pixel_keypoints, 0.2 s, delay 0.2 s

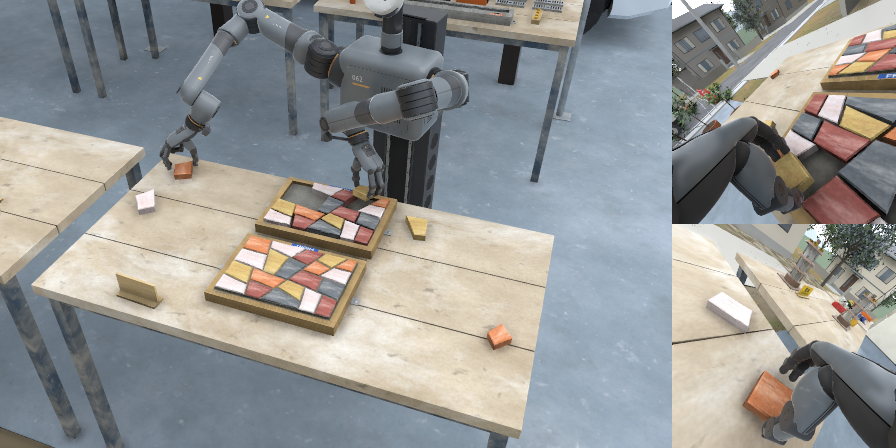R -506 -200 2135, 0 78 62, -99 8 -10, 67, tips 17 5 124, 27 88 125, 6 87 125, -13 40 67. L 87 -108 1953, -5 81 59, -65 -47 60, 49, tips 17 -12 124, 26 -78 125, 6 -78 125, -14 -42 56. Base. Camera 1190, 0 -78 -63

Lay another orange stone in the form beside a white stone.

R341364503358410503335413503t500506500i500494500m500492500r500500500 L531397503521444501534456505t502483498i499509499m500509498r500500500
